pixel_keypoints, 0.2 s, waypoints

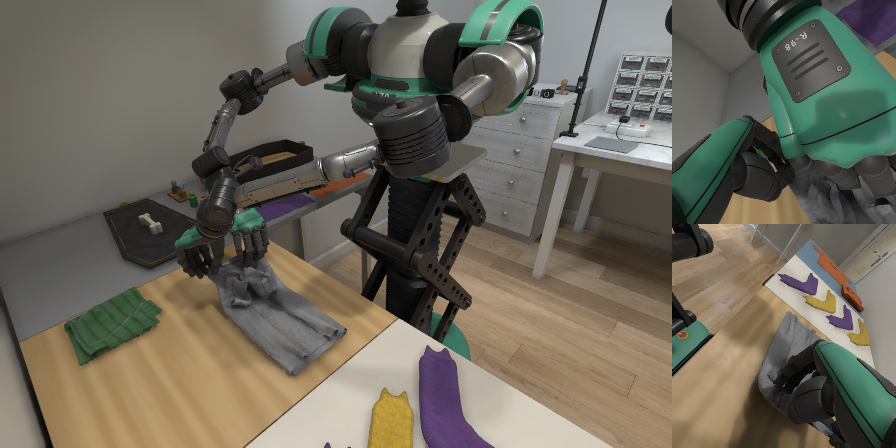R -181 64 879, 5 87 49, 69 33 -65, 0, tips 15 41 123, 22 56 125, 5 56 125, -12 52 122, -28 54 110. L -263 94 821, 3 86 50, 81 27 -51, 0, tips 16 -42 122, 21 -56 125, 5 -56 124, -12 -52 122, -28 -54 109. Base. Camera 1330, -5 -87 -50

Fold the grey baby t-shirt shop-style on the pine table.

R415463473420531479425537479t502512495i499493498m500497499r500500500l500500500 L368483470381560476375555476t501490496i499508497m499502499r500500500l500500500 B500500500
